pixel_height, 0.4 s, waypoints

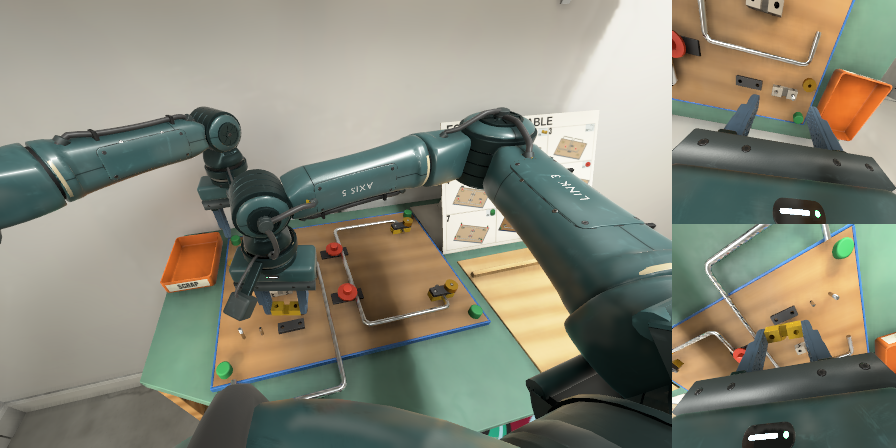R -83 382 231, 1 100 -1, -100 1 -1, 47. L -190 366 405, 1 100 -1, -97 1 -23, 66. Base. Head -19 41. Camera 469, 0 66 75, 100 0 0

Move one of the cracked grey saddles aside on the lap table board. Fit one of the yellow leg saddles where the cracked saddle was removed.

R246315078500474501494 L244224105501500500500 B500500500
